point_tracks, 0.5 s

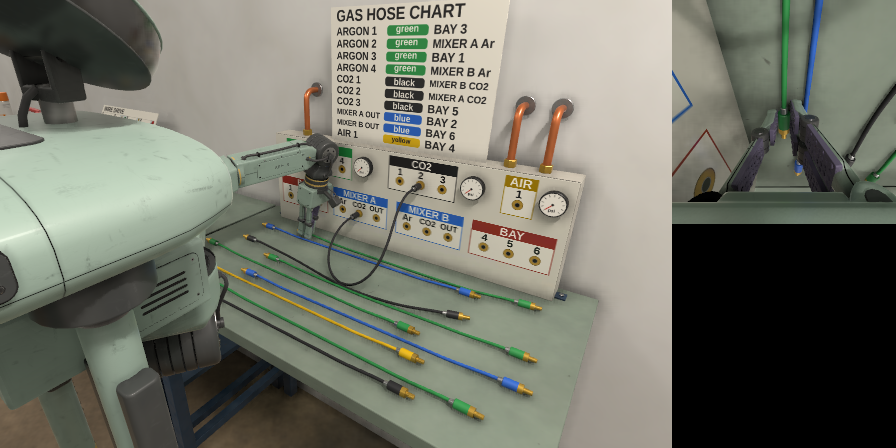R -80 15 1182, -17 84 52, -61 33 -73, 15. Base. Camera 519, -1 -91 -41
0: (313.3, 191.8, 1.120)
1: (311.2, 226.4, 1.195)
2: (303.3, 230.4, 1.169)
base: (0.000, 0.000, 0.000)

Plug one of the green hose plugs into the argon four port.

0: (311.0, 178.0, 1.091)
1: (308.5, 214.9, 1.162)
2: (303.2, 217.0, 1.149)
